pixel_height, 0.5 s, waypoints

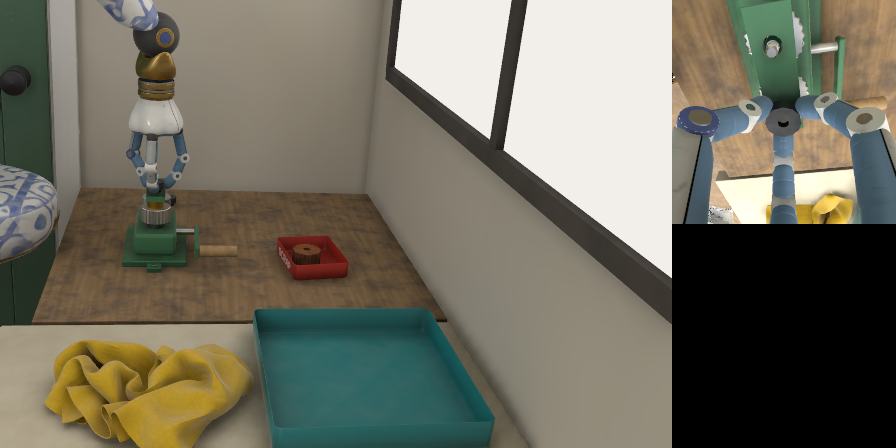R -275 450 1338, 0 100 0, 88 0 -47, 22, tips 0 -19 146, 17 10 146, -17 9 146. Base. Camera 586, 3 35 94, 100 -8 0

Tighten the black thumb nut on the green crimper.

R155180138501639500486t500514494i484491491m515490491 B500500500
